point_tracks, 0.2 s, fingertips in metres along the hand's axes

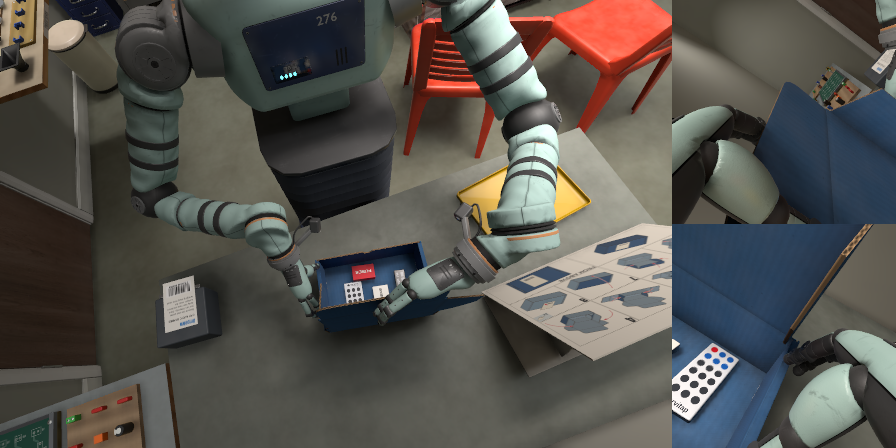R -39 142 720, 38 29 88, 11 93 -36, 81, tips 13 -11 103, 18 90 104, 3 89 105. L 109 127 518, -24 64 73, 87 -20 46, 81, tips 14 10 103, 17 -90 104, 3 -89 105. Base. Camera 803, -11 -36 -93
0: (289.6, 280.0, 0.615)
1: (315.1, 265.4, 0.738)
2: (319.3, 311.3, 0.702)
3 thumb: (0.013, -0.011, 0.103)
4 index: (0.018, 0.090, 0.104)
5 middle: (0.003, 0.089, 0.105)
10: (440.8, 261.5, 0.430)
11: (428.1, 293.9, 0.541)
12: (378.7, 313.7, 0.495)
13 thumb: (0.014, 0.010, 0.103)
14 index: (0.017, -0.090, 0.104)
15 middle: (0.003, -0.089, 0.105)
base: (0.000, 0.000, 0.000)

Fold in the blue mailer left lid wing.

0: (290.8, 281.0, 0.628)
1: (315.6, 266.3, 0.752)
2: (319.7, 311.4, 0.716)
4 index: (0.018, 0.089, 0.104)
5 middle: (0.003, 0.090, 0.105)
10: (438.5, 255.2, 0.438)
11: (428.2, 294.3, 0.544)
12: (377.3, 308.9, 0.500)
13 thumb: (0.013, 0.010, 0.103)
14 index: (0.018, -0.089, 0.104)
15 middle: (0.003, -0.090, 0.105)
